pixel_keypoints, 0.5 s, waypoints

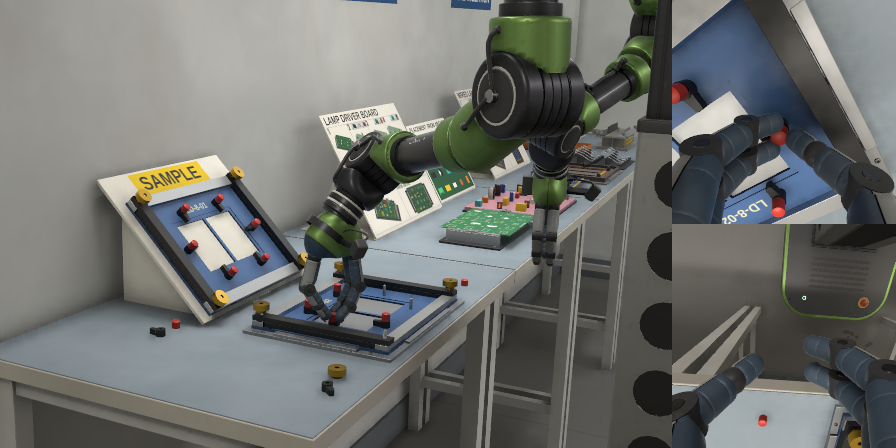R 364 50 1579, -2 98 22, -28 20 -94, 30, tips 0 -24 146, 12 23 147, -12 23 147. L -7 132 1388, -3 98 22, -90 7 -43, 2, tips 0 10 145, 12 -9 147, -12 -10 147. Base. Camera 468, 3 -98 -22

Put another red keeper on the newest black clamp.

R711440500707537499705545502t500500500i500500500m500500500 L497506499483622496506617501t500508500i500491500m500493500 B500500500
